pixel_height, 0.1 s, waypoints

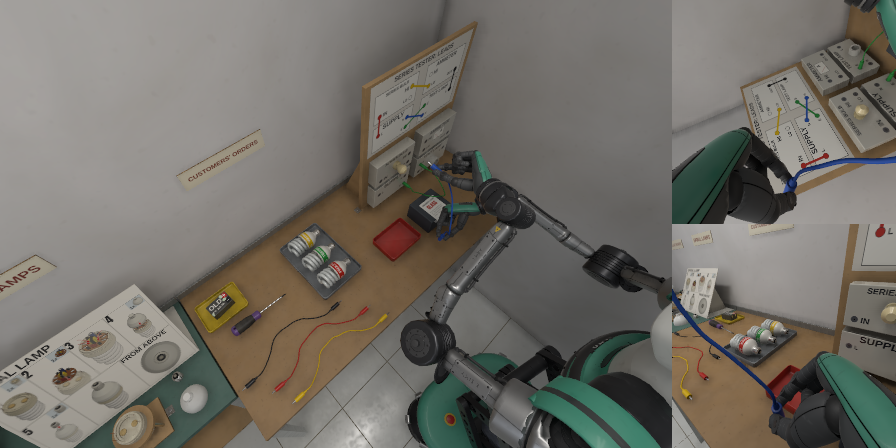R 305 903 542, -41 75 -52, -86 -13 49, 1, tips 15 34 124, 17 57 126, 6 45 63, -10 43 56, -22 42 51. L 235 609 552, -80 31 51, -53 2 -85, 1, tips 12 -34 125, 16 -57 126, 6 -44 65, -10 -42 58, -22 -41 52. Base. Camera 1053, -3 84 55, 100 4 0

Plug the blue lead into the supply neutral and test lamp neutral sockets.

R449232160526486495499t502514496i502485494m500500500r500500500l501499501 L438183414491509497499t502489496i501507498m500500500r500500500l501499499 B501500500
